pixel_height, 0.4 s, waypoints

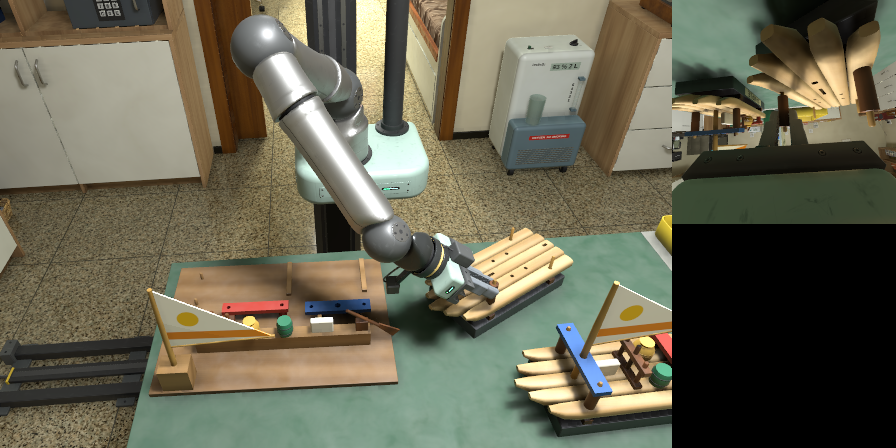R 247 675 628, 81 58 6, -7 0 100, 14. Camera 780, -2 64 77, 100 3 0

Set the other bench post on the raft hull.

R485291092499500501493
